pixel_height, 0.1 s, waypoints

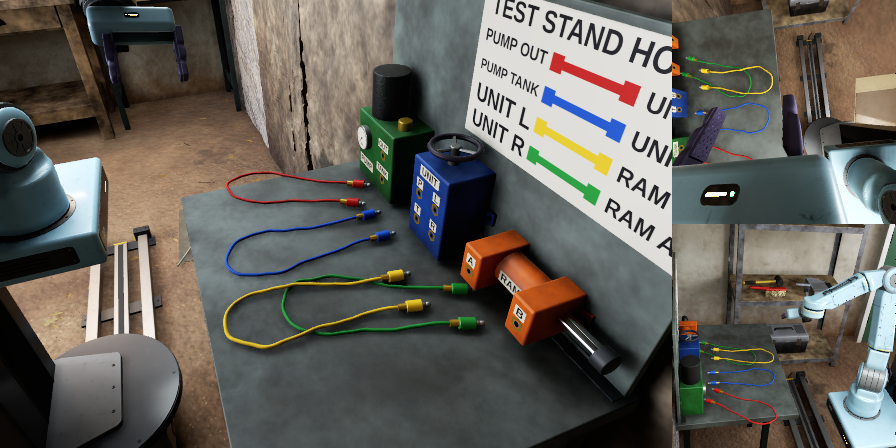R -283 199 594, 23 64 -74, -92 -12 -38, 72. Base. Camera 551, -1 60 80, 100 2 0

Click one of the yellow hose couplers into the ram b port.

R119071352500500500500 B499356501
